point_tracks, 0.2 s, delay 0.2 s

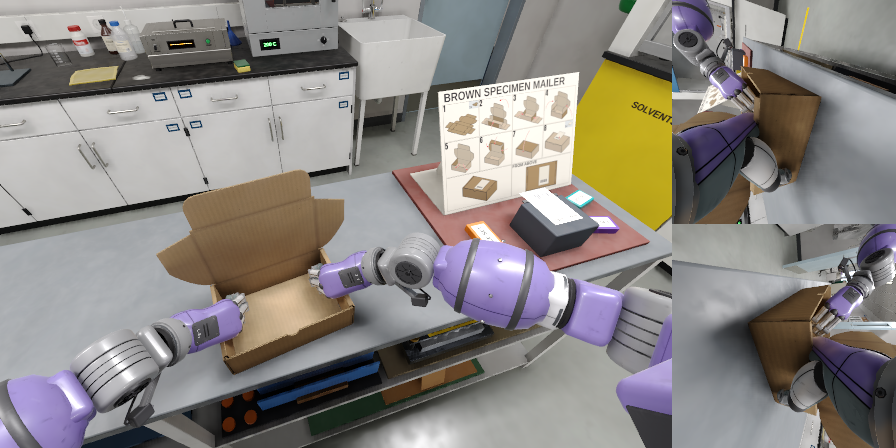R -9 109 641, -24 -1 97, -89 39 -22, 5, tips 12 42 123, 20 63 123, 4 61 124, -12 62 121. L -220 174 576, -30 1 95, -94 16 -30, 8, tips 11 -38 123, 20 -60 122, 4 -60 122, -12 -65 121. Base. Head -17 46. Camera 561, 0 -70 -72
0: (346.3, 286.3, 0.525)
1: (335.9, 271.6, 0.644)
2: (325.5, 276.6, 0.639)
3: (0.012, 0.042, 0.123)
4: (0.020, 0.063, 0.123)
5: (0.004, 0.061, 0.124)
6: (-0.012, 0.062, 0.121)
10: (215.5, 335.2, 0.461)
11: (213.1, 315.4, 0.572)
12: (228.3, 311.8, 0.580)
13: (0.011, -0.038, 0.123)
14: (0.020, -0.060, 0.122)
15: (0.004, -0.060, 0.122)
16: (-0.012, -0.065, 0.121)
base: (0.000, 0.000, 0.000)
head: (-0.301, 0.800)

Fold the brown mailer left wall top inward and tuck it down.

0: (346.6, 292.2, 0.534)
1: (334.7, 276.0, 0.652)
2: (326.5, 280.1, 0.647)
3: (0.017, 0.062, 0.114)
4: (0.020, 0.058, 0.122)
5: (0.004, 0.058, 0.123)
10: (210.8, 340.7, 0.462)
11: (215.7, 315.3, 0.577)
12: (226.5, 311.6, 0.581)
13: (0.019, -0.070, 0.106)
14: (0.020, -0.054, 0.120)
15: (0.004, -0.058, 0.121)
16: (-0.012, -0.066, 0.121)
head: (-0.300, 0.800)
